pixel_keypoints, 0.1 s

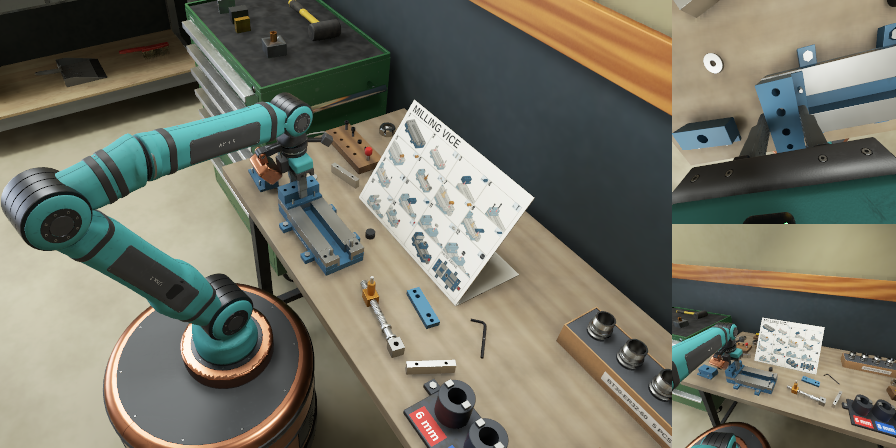R -97 -94 1451, 4 70 72, 49 61 -62, 40. Camera 1842, 1 -72 -70

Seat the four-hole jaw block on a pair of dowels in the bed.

R457388500458436498466452502
